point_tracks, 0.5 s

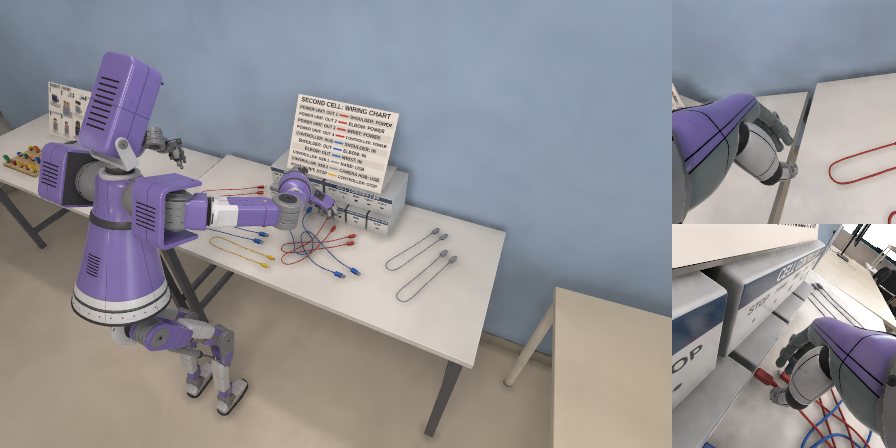R -38 -39 1566, 7 64 76, 94 20 -26, 27, tips 15 26 125, 24 69 125, 7 67 125, -10 40 66. L -661 -259 1638, 13 69 71, 20 68 -70, 22, tips 15 -28 124, 24 -66 125, 7 -66 125, -10 -40 66. Base. Camera 1113, -3 -72 -69
0: (323.0, 192.8, 1.475)
1: (320.4, 212.3, 1.572)
2: (331.1, 214.6, 1.560)
3: (0.015, 0.026, 0.125)
4: (0.024, 0.069, 0.125)
5: (0.007, 0.067, 0.125)
6: (-0.010, 0.040, 0.066)
10: (168.3, 138.6, 1.553)
11: (180.1, 165.3, 1.623)
12: (180.9, 159.6, 1.653)
13: (0.015, -0.028, 0.124)
14: (0.024, -0.066, 0.125)
15: (0.007, -0.066, 0.125)
16: (-0.010, -0.040, 0.066)
base: (0.000, 0.000, 0.000)

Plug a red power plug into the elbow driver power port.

0: (309.3, 183.3, 1.392)
1: (306.3, 205.9, 1.484)
2: (318.0, 205.8, 1.482)
3: (0.015, 0.027, 0.125)
4: (0.024, 0.067, 0.125)
5: (0.007, 0.066, 0.125)
10: (193.0, 150.8, 1.540)
11: (203.1, 177.4, 1.609)
12: (205.3, 171.3, 1.639)
base: (0.000, 0.000, 0.001)
